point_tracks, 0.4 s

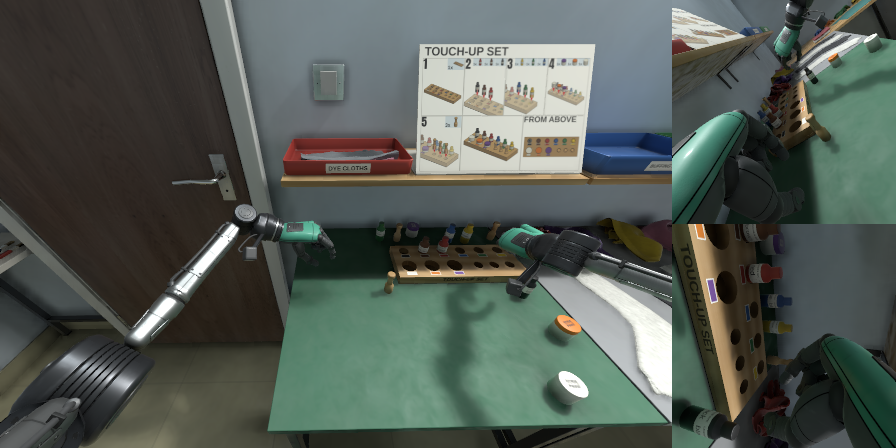R 483 87 590, 66 42 62, -37 -54 76, 21, tips 15 22 124, 15 72 125, 6 44 74, -10 40 66, -22 40 59. L -34 92 598, 43 70 57, -89 42 16, 21, tips 15 -22 124, 15 -71 125, 6 -44 75, -10 -40 66, -22 -39 59. Base. Head 0 28. Camera 1295, 0 -81 -59
0: (510.9, 238.8, 0.515)
1: (526.5, 261.3, 0.574)
2: (511.2, 251.1, 0.605)
3: (0.015, 0.022, 0.124)
4: (0.015, 0.072, 0.125)
5: (0.006, 0.044, 0.074)
6: (-0.010, 0.040, 0.066)
7: (-0.022, 0.040, 0.059)
10: (298.8, 226.6, 0.529)
11: (315.6, 260.5, 0.601)
12: (329.1, 254.5, 0.594)
13: (0.015, -0.022, 0.124)
14: (0.015, -0.071, 0.125)
15: (0.006, -0.044, 0.075)
16: (-0.010, -0.040, 0.066)
17: (-0.022, -0.039, 0.059)
base: (0.000, 0.000, 0.000)
head: (0.002, 0.490)

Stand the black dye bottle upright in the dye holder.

0: (528.9, 244.6, 0.509)
1: (542.9, 266.8, 0.568)
2: (526.4, 256.1, 0.599)
4: (0.014, 0.072, 0.125)
7: (-0.021, 0.040, 0.059)
13: (0.015, -0.023, 0.124)
